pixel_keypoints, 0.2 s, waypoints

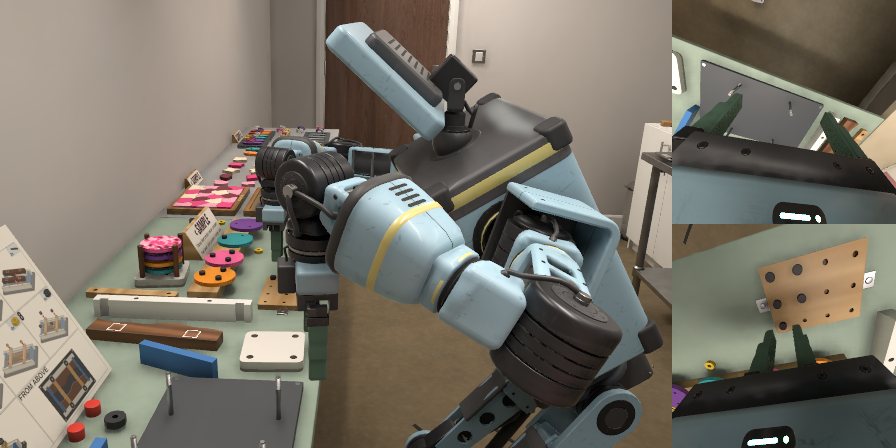R -132 66 1453, -1 95 32, -5 32 -95, 25. L -27 151 809, -1 95 31, 10 31 -94, 110. Base. Camera 604, 2 -95 -32

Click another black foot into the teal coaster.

R451501486453572486451584486 L478546500481720501475643500 B501501500
